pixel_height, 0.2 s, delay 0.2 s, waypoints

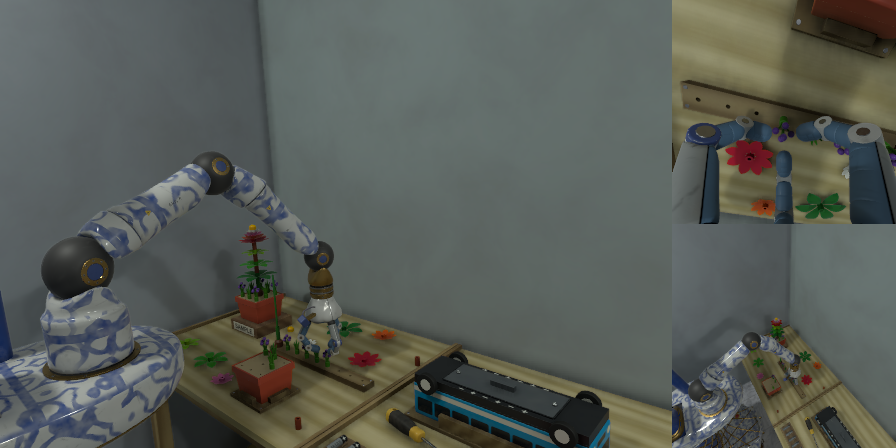R -59 543 1154, 1 100 0, -50 0 87, 31, tips 0 -23 132, 20 12 133, -20 12 133. Base. Camera 599, -1 18 98, 100 6 0

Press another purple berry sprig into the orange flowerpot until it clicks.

R326361028500499502490t500505500i496497500m503498500 B500500500
